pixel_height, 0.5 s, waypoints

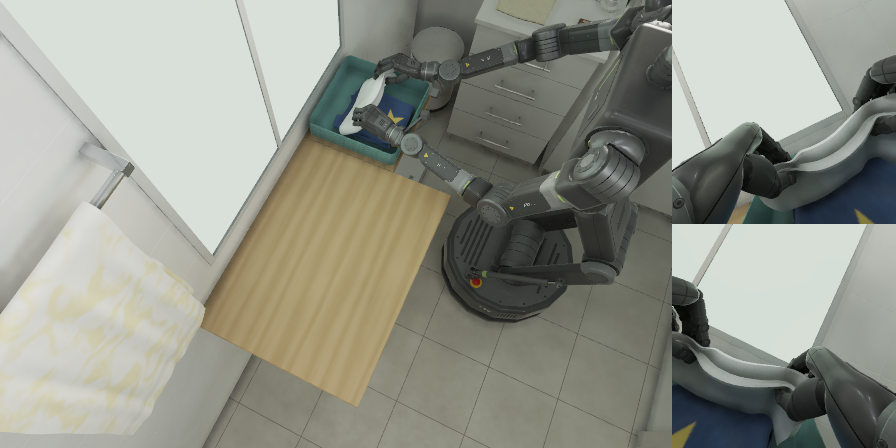R 89 1304 1065, -75 66 4, -62 -72 30, 5, tips 16 43 122, 20 63 126, 3 62 125, -13 56 122, -28 57 109. L 24 1302 930, -50 65 56, 61 73 -30, 5, tips 15 -32 125, 21 -52 126, 2 -52 126, -13 -48 121, -27 -49 110. Base. Camera 1405, -4 92 39, 100 4 0

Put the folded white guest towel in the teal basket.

R386085080495500492495t503523489i500481492m501491496r500500500l500500500 L367119082496500492495t504463483i497522490m502510494r500503499l500500500 B500500500
